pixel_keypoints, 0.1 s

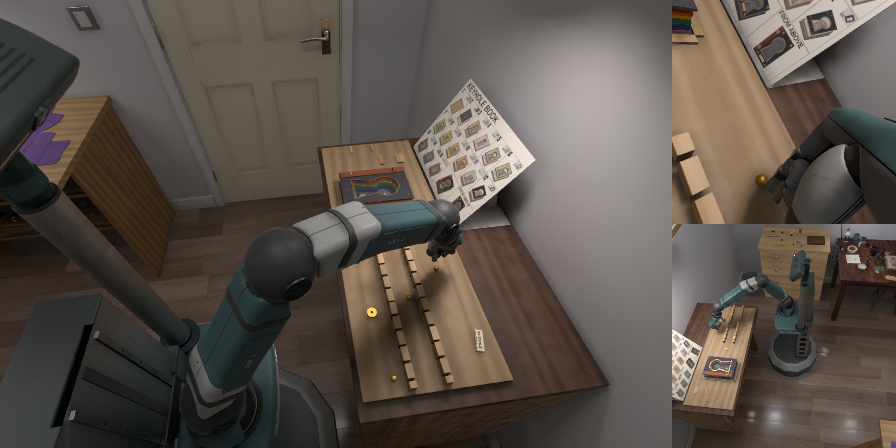R 260 90 862, -15 70 69, 82 -30 48, 0, tips 21 44 80, 17 47 124, 6 44 75. Base. Camera 811, -2 -63 -77

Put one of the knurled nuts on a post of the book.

R616502500595552500601548500t500500504i499506502m500500500 B500500500
